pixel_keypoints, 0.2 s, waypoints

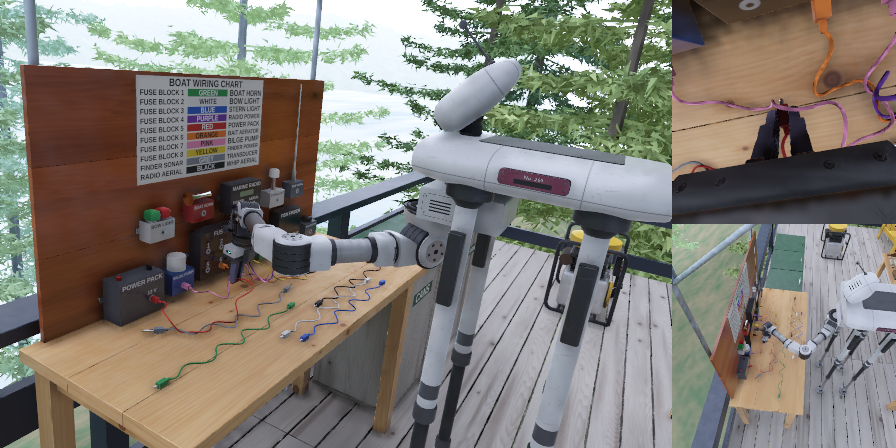R -315 168 1599, -24 90 36, 50 -20 84, 13. Base. Camera 732, 11 -95 -30

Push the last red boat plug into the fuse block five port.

R406527500400581500405578494 B501500500
